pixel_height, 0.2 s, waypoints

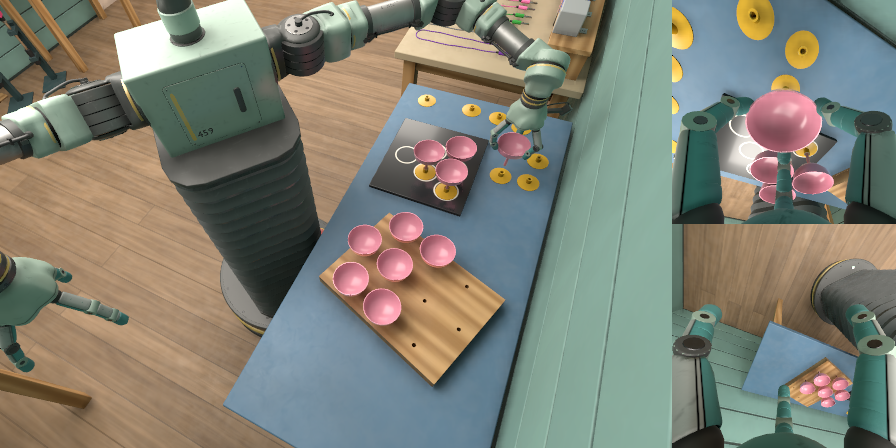R -462 566 207, 0 100 0, 53 0 85, 142, tips 0 -82 147, 71 41 147, -71 41 147. L 422 817 755, 1 100 2, 49 1 -87, 75, tips 0 45 146, 40 -23 146, -40 -23 146. Base. Camera 952, -6 84 54, 100 8 0

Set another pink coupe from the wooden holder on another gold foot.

R069317386500500500500 L511149111500500500485t500486497i485511497m517510496 B500500500
